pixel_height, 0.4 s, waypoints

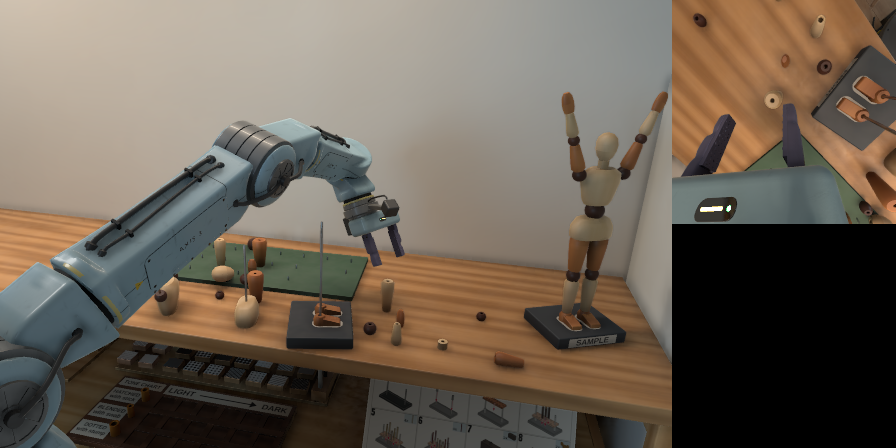R 89 427 981, 33 88 -33, -70 -1 -71, 59. Camera 541, 1 34 94, 100 -2 0

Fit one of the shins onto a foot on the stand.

R377268093501499500500
